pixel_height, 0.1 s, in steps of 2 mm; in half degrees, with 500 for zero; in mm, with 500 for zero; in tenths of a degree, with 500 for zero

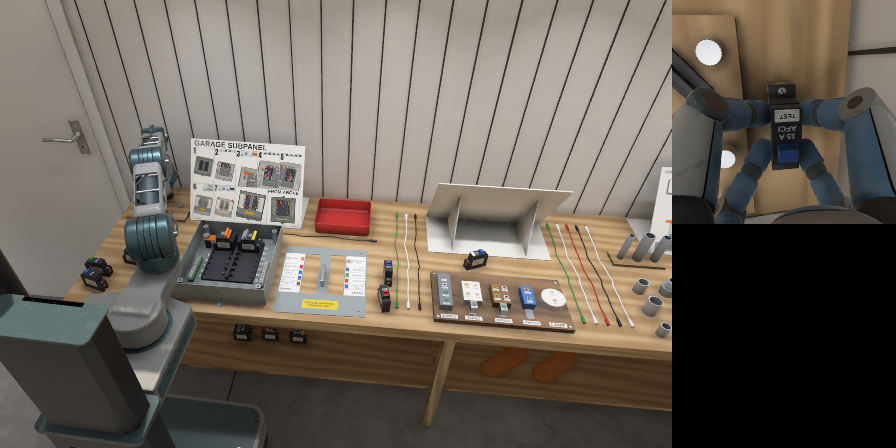R -666 1084 1481, -15 97 19, 78 0 62, 33, tips 0 -26 156, 26 0 156, 0 26 156, -26 0 156. Base. Camera 1939, 1 65 76, 100 -1 0

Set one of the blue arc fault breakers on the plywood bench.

R161184435500500500485t500522488i467500480m500466480r534500480 B500500500
